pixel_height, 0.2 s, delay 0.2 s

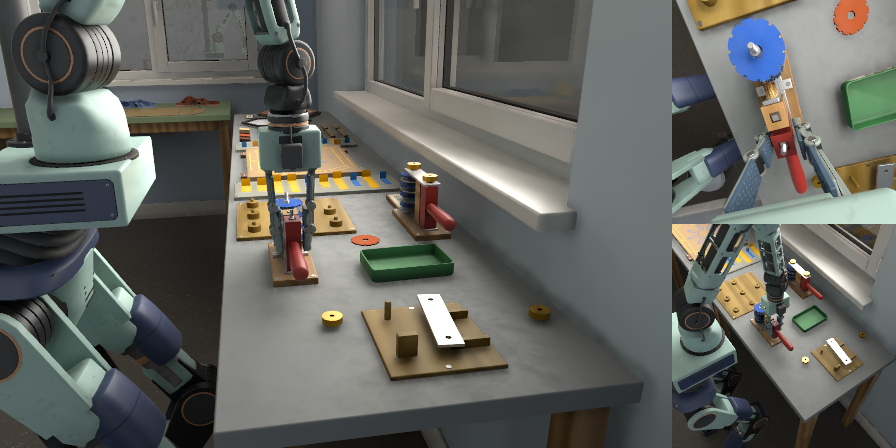R -76 320 864, 0 100 0, 99 0 17, 33. Base. Camera 384, 0 33 95, 100 1 0

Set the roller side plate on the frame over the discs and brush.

R291212106500500500512 B500500500
